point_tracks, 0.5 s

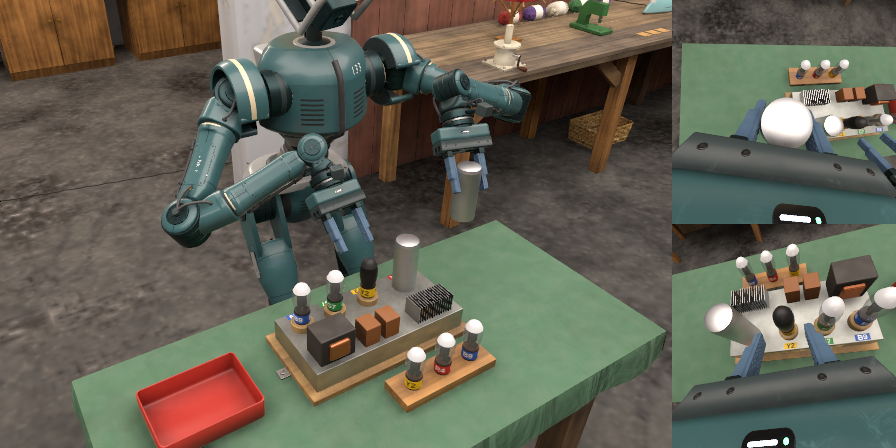R 39 37 1218, 41 91 -10, -81 32 -49, 55. L 272 -78 1215, 16 98 -9, -96 14 -23, 50. Base. Camera 879, 1 -84 -55
0: (329.7, 187.9, 1.229)
1: (368.4, 234.9, 1.236)
2: (339.1, 247.2, 1.199)
10: (457.9, 127.6, 1.226)
11: (452.8, 186.9, 1.207)
12: (484.1, 182.7, 1.224)
base: (0.000, 0.000, 0.000)

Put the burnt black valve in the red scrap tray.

0: (343.9, 217.3, 1.222)
1: (382.2, 264.7, 1.230)
2: (353.1, 277.9, 1.193)
10: (457.9, 127.8, 1.226)
11: (455.0, 186.8, 1.209)
12: (481.9, 183.2, 1.223)
